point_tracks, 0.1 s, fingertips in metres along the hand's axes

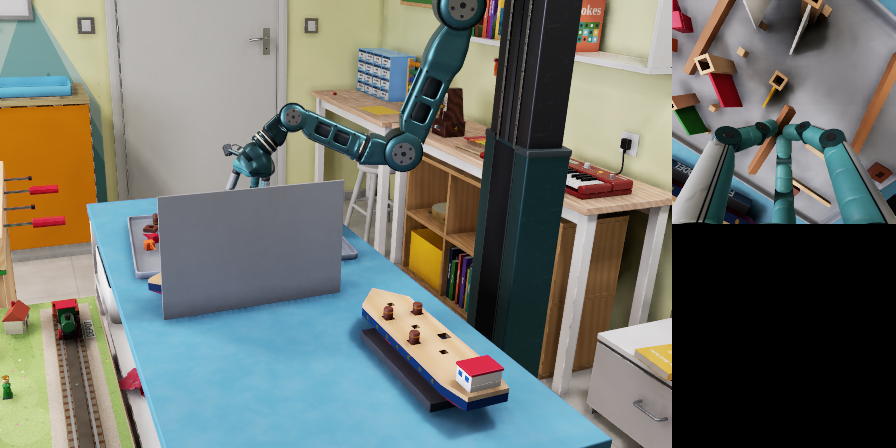R -210 -33 1698, -20 92 33, 90 4 43, 5, tips 0 -17 153, 7 4 149, -7 4 149. Base. Camera 624, 3 -94 -34
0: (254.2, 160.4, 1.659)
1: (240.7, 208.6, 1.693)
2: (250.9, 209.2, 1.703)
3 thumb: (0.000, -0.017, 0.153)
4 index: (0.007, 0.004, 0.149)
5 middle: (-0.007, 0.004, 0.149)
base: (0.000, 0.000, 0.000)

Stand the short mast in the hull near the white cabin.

0: (262.8, 147.0, 1.611)
1: (244.2, 194.7, 1.647)
2: (252.0, 195.6, 1.658)
3 thumb: (0.000, 0.003, 0.143)
4 index: (-0.006, -0.003, 0.140)
5 middle: (0.005, -0.003, 0.141)
